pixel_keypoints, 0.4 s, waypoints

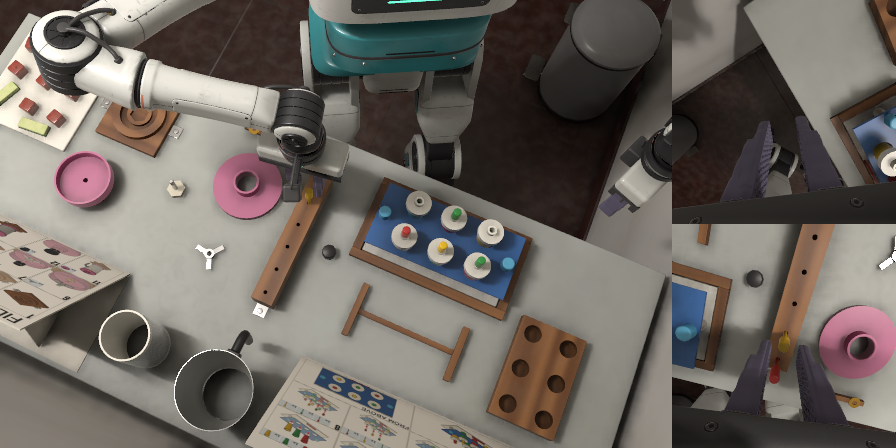R -47 -65 1122, 1 29 96, -96 -27 9, 29. L 453 -39 1076, 1 29 96, -72 66 -20, 28. Base. Camera 1185, -1 -29 -96

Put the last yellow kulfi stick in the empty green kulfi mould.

R469414537 L809422500768477500786449500 B500500500
